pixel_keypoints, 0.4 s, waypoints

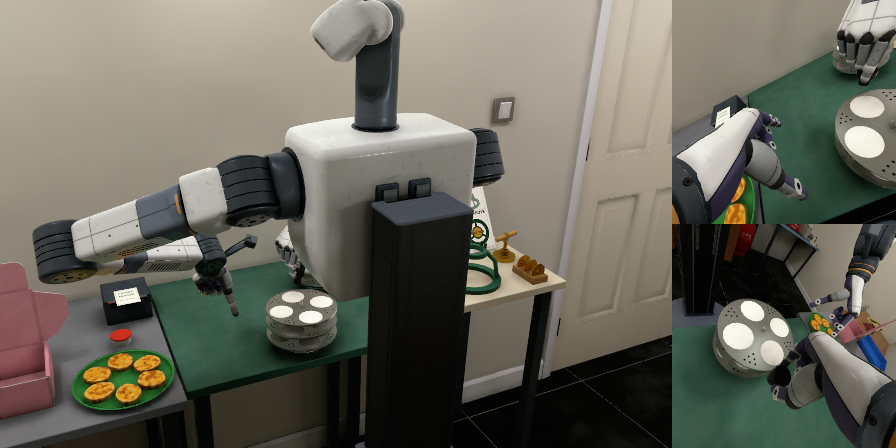R -101 125 1703, -2 92 40, -45 35 -82, 17, tips 15 24 124, 15 68 125, 7 44 64, -10 41 57, -22 41 52. L -260 183 1551, 23 85 48, 42 36 -84, 71, tips 15 12 123, 16 -106 124, 6 -44 74, -10 -40 66, -22 -39 60. Base. Camera 937, 1 -92 -39

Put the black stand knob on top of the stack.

R463515461463575459464582465t501518495i503482495m500502499r500502499l500500500 L376551500397624502388600498t500500500i500500500m500500500r500500499l500500500 B500500500
